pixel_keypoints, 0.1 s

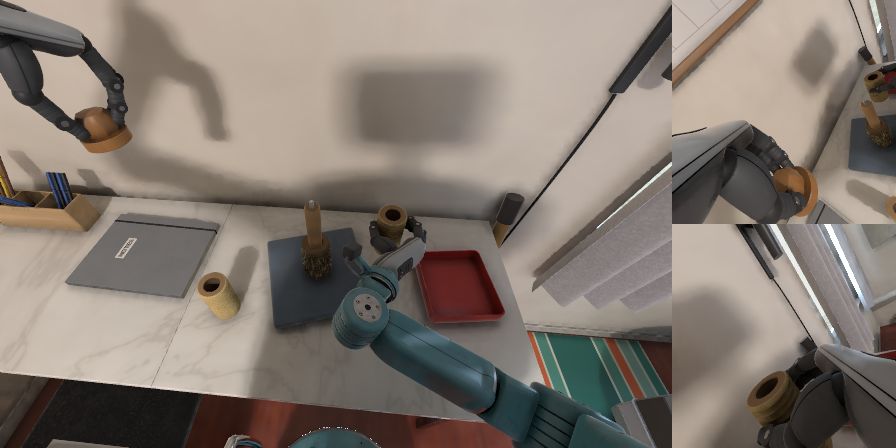R 109 -1 556, -14 -57 81, 99 -11 9, 47, tips 14 15 124, 21 76 125, 4 78 125. L -291 -125 340, 0 64 77, -49 67 -56, 26, tips 15 -26 124, 21 -65 124, 4 -69 125. Base. Head 5 50. Camera 582, 0 -64 -77

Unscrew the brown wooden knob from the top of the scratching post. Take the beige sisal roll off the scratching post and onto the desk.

R573578567543518560567515555t503539488i499475494m500482494 L174160500249355513274337488t503472490i499516494m501512495 B500500500
